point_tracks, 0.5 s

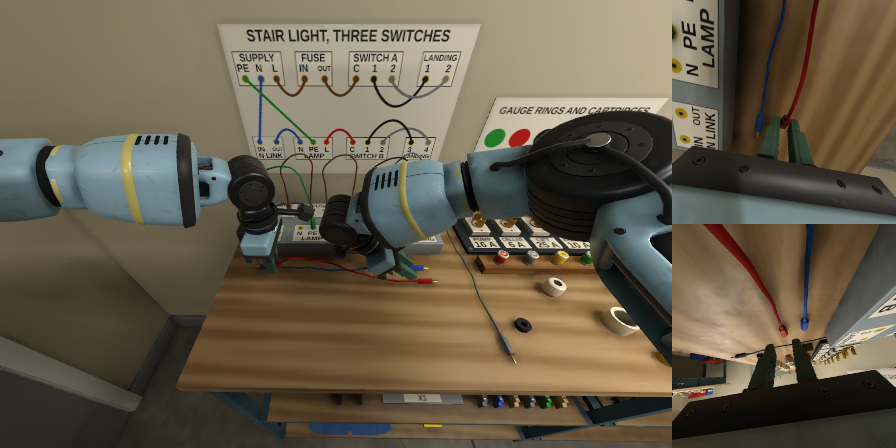R 162 98 511, 73 51 45, 0 -66 75, 23. L -140 89 508, 0 75 66, -1 66 -75, 12. Base. Head 0 42. Camera 470, 0 -74 -67
0: (372.1, 241.8, 0.457)
1: (410.1, 275.4, 0.495)
2: (405.5, 259.6, 0.528)
10: (260.0, 222.9, 0.428)
11: (270.2, 269.5, 0.496)
12: (273.4, 257.8, 0.520)
base: (0.000, 0.000, 0.000)
head: (0.001, 0.732)

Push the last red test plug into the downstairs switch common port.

0: (379.8, 247.5, 0.467)
1: (416.2, 279.2, 0.507)
2: (411.8, 264.9, 0.536)
10: (260.0, 222.7, 0.428)
11: (270.8, 267.0, 0.500)
12: (272.8, 259.8, 0.515)
head: (0.000, 0.732)
